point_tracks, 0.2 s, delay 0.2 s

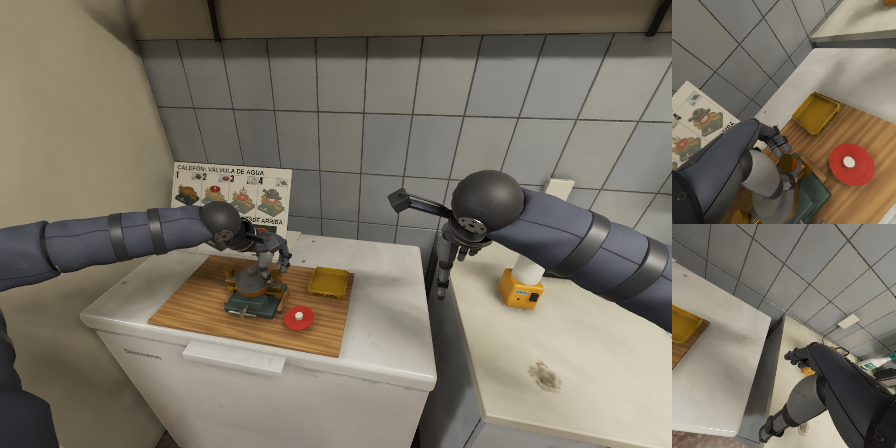R 202 89 496, 0 86 52, 40 -47 78, 96, tips 15 -12 123, 21 106 124, 4 106 125, -13 107 122, -28 104 102. L -147 118 645, -1 86 52, -46 46 -76, 29, tips 15 -25 124, 24 -69 125, 6 -68 125, -10 -40 64, -21 -39 59. Base. Camera 554, 0 -86 -52
0: (458.6, 214.4, 0.434)
1: (440.2, 291.6, 0.451)
2: (445.6, 253.1, 0.542)
3: (0.015, -0.012, 0.123)
4: (0.021, 0.106, 0.124)
5: (0.004, 0.106, 0.125)
6: (-0.013, 0.107, 0.122)
7: (-0.028, 0.104, 0.102)
10: (268.5, 230.2, 0.583)
11: (267.9, 278.1, 0.626)
12: (280.7, 266.0, 0.664)
13: (0.015, -0.025, 0.124)
14: (0.024, -0.069, 0.125)
15: (0.006, -0.068, 0.125)
16: (-0.010, -0.040, 0.064)
17: (-0.021, -0.039, 0.059)
base: (0.000, 0.000, 0.000)

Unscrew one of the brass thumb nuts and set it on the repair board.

0: (458.7, 214.3, 0.434)
1: (440.3, 291.5, 0.451)
2: (445.6, 253.1, 0.542)
10: (268.4, 230.1, 0.584)
11: (264.4, 274.8, 0.637)
12: (284.1, 268.8, 0.656)
16: (-0.010, -0.040, 0.065)
17: (-0.021, -0.039, 0.060)
